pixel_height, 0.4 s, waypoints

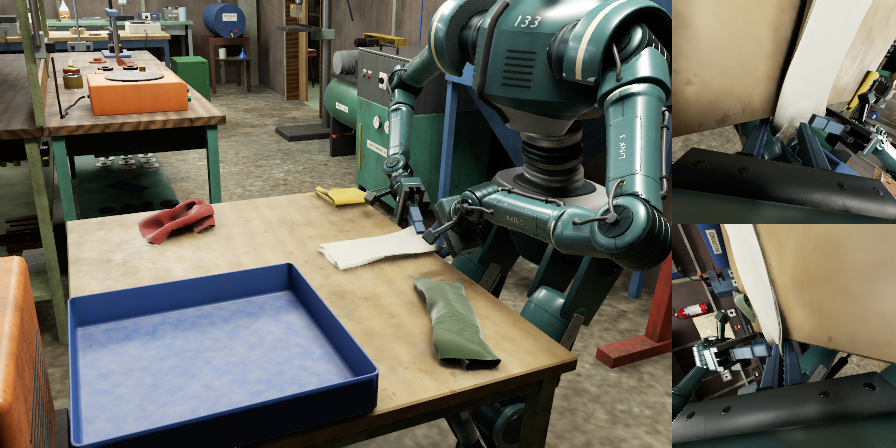R 192 510 1241, 16 40 -90, -7 92 39, 3. L 222 510 1171, -22 70 68, -32 -71 63, 39. Base. Camera 518, 1 37 93, 100 -2 0

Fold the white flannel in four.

R418231008500500500502 L438240016507502503494 B500500500
